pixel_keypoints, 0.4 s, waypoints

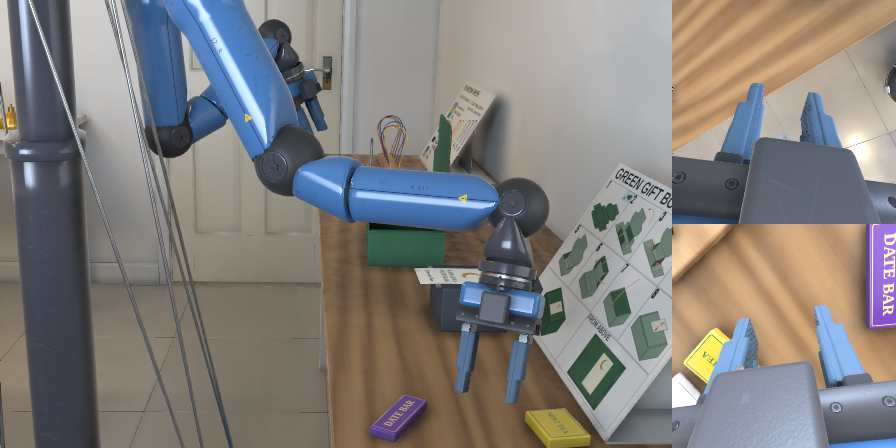R 184 199 965, -18 98 -8, -90 -13 41, 50. L -48 -212 1790, 38 85 36, -62 52 -58, 34. Base. Camera 1304, 2 -96 -27

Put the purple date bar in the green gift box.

R590581533597730532546711535 L457286500470367500485350500 B500500500
